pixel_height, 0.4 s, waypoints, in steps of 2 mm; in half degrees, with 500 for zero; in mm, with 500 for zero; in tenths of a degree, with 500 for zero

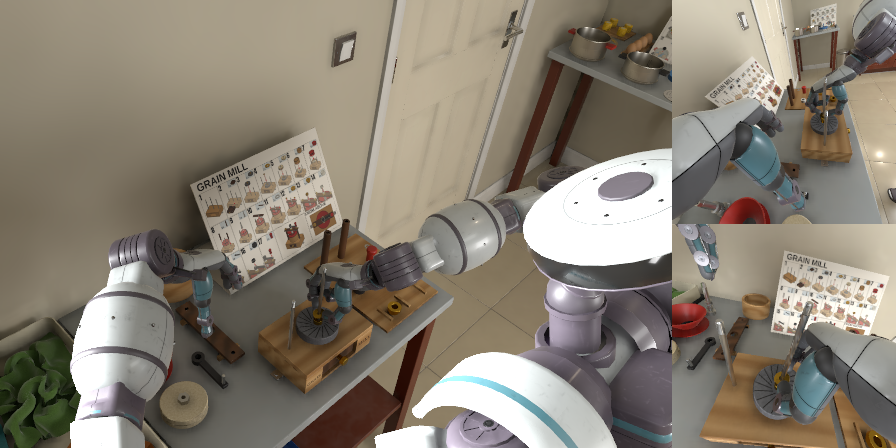R 81 1110 983, -27 94 -19, -56 0 83, 9, tips 24 36 134, 27 76 136, 9 55 84. L -130 988 877, 30 95 -8, -28 0 -96, 113, tips 21 9 153, 30 -124 154, 5 -125 155. Base. Camera 1992, 7 65 76, 99 -11 0

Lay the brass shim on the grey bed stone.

R319317431500500501491t501504498i500497499m500500500 L219303502t500500500i500500500m500499500 B500500500
